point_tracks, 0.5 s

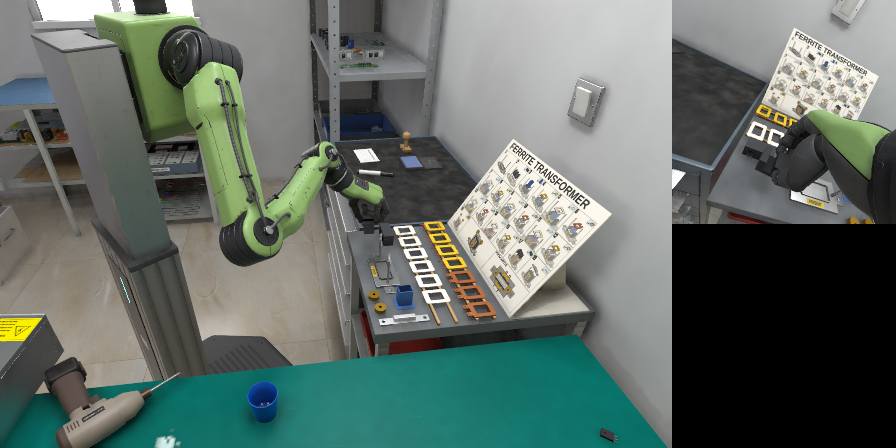R 84 -16 1084, 8 75 65, 100 -5 -7, 22, tips 15 28 124, 24 65 125, 6 66 125, -10 39 60. Base. Camera 1519, -1 -84 -54
0: (365.7, 178.9, 1.006)
1: (359.3, 217.2, 1.086)
2: (375.5, 216.3, 1.083)
3: (0.015, 0.028, 0.124)
4: (0.024, 0.065, 0.125)
5: (0.006, 0.066, 0.125)
6: (-0.010, 0.039, 0.060)
base: (0.000, 0.000, 0.000)

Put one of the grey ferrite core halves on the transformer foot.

0: (366.4, 172.7, 0.996)
1: (362.6, 211.7, 1.076)
2: (373.2, 211.1, 1.074)
3: (0.018, 0.045, 0.119)
4: (0.023, 0.055, 0.122)
5: (0.006, 0.059, 0.122)
base: (0.000, 0.000, 0.001)
